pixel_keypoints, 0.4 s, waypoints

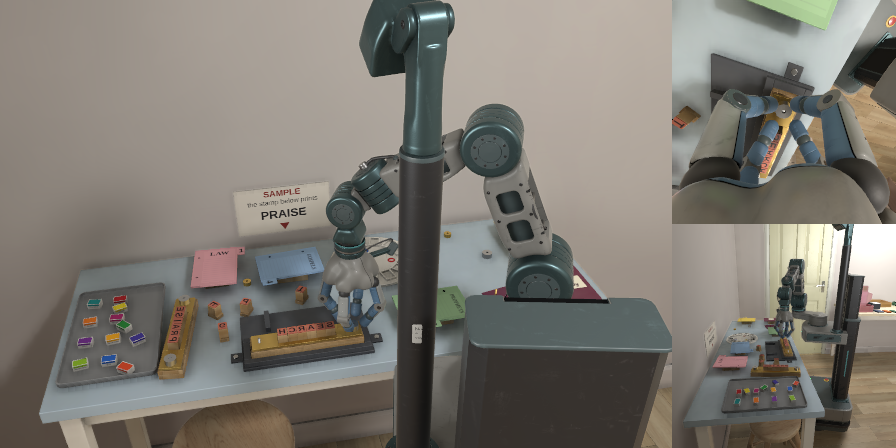R 33 189 1335, 4 86 51, -29 50 -81, 29, tips 0 -24 157, 24 0 158, 0 24 157, -24 0 157. Base. Camera 920, -4 -86 -52

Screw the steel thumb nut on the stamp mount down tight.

R514568502508631502524651503t500500500i500500500m500499500r501500500 B500500500
